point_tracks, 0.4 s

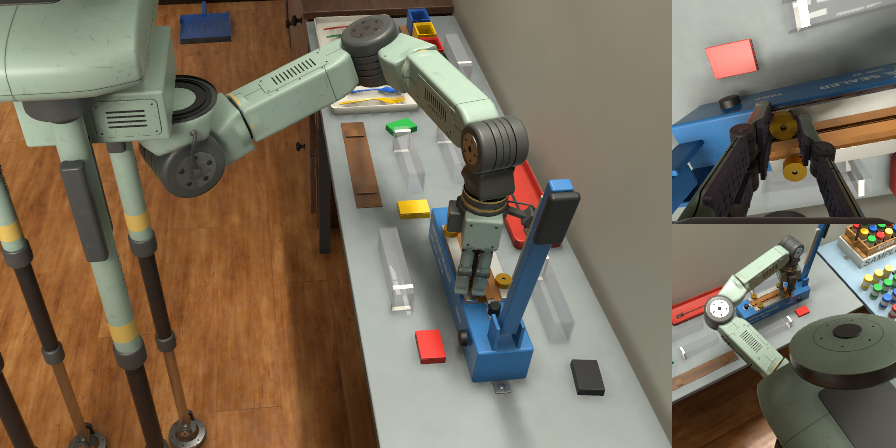R 205 81 1159, -1 75 66, 11 -65 75, 23. Base. Camera 921, 1 -76 -66
0: (480.2, 216.0, 1.081)
1: (469.7, 285.8, 1.143)
2: (469.2, 266.1, 1.175)
base: (0.000, 0.000, 0.000)

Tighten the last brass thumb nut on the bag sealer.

0: (480.0, 216.1, 1.080)
1: (460.3, 279.4, 1.153)
2: (478.6, 272.2, 1.165)
